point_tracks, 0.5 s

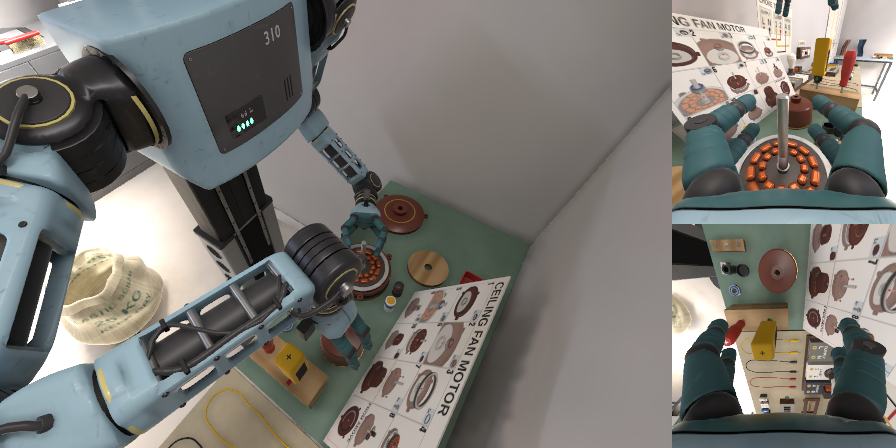R -13 175 512, 1 60 80, 80 47 -37, 112, tips 19 -66 131, 19 66 131, -19 66 131, -19 -66 131. L 70 59 789, -11 79 -60, -99 -7 9, 57, tips 18 37 131, 19 -37 131, -19 -37 131, -19 37 131. Base. Camera 1583, -2 -61 -79
0: (324.5, 299.0, 0.416)
1: (297.5, 305.4, 0.536)
2: (360.2, 352.7, 0.488)
3: (0.019, -0.066, 0.131)
4: (0.019, 0.066, 0.131)
5: (-0.019, 0.066, 0.131)
6: (-0.019, -0.066, 0.131)
10: (364.4, 210.2, 0.861)
11: (347.2, 244.9, 0.793)
12: (377.2, 247.1, 0.786)
13: (0.018, 0.037, 0.131)
14: (0.019, -0.037, 0.131)
15: (-0.019, -0.037, 0.131)
16: (-0.019, 0.037, 0.131)
base: (0.000, 0.000, 0.000)

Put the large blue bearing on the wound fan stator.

0: (324.6, 298.9, 0.416)
1: (297.5, 305.4, 0.536)
2: (360.2, 352.6, 0.487)
10: (370.8, 195.4, 0.877)
11: (355.7, 232.0, 0.822)
12: (384.9, 231.8, 0.809)
14: (0.019, -0.037, 0.130)
